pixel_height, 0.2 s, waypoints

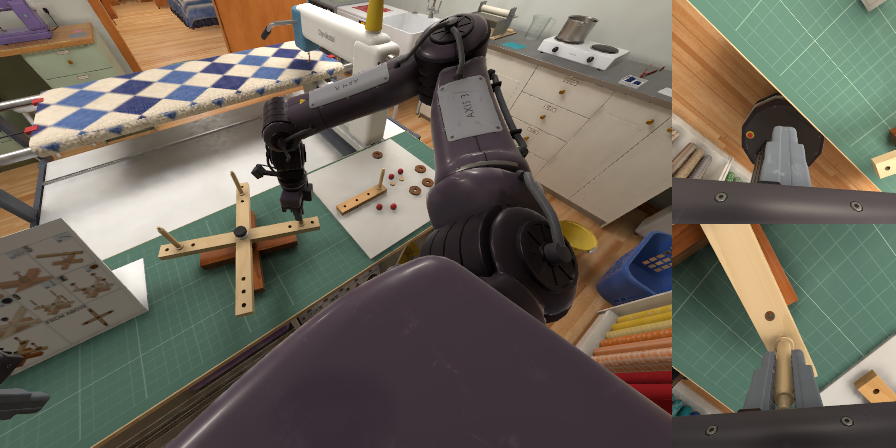R -105 513 406, -1 100 0, 10 1 99, 13. L -418 395 -19, 0 100 0, 27 0 96, 0. Base. Head -44 54. Camera 658, 0 81 59, 100 0 0

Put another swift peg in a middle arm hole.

R299213144500500499523 L030401263500500500500
